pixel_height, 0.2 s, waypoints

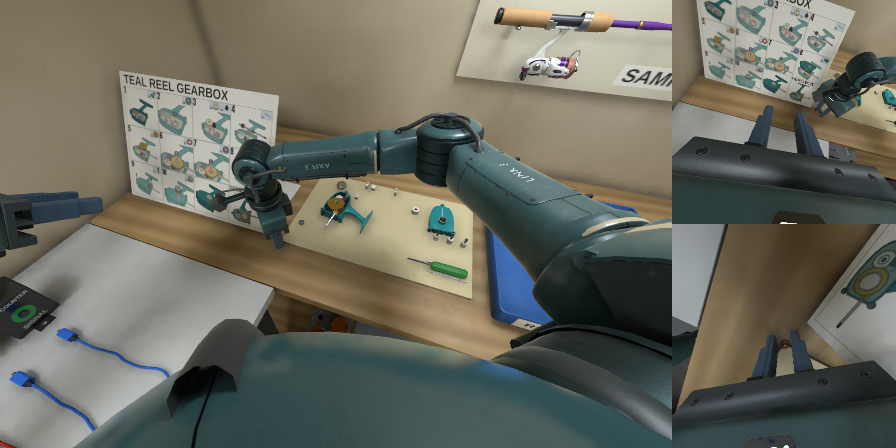R -135 460 360, 0 100 1, -42 -1 91, 19. L -340 233 242, 22 57 79, 96 0 -27, 30. Base. Head -20 49. Camera 475, 0 75 66, 100 0 0

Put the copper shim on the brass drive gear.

R276238014500500500497 L077202242 B500500500
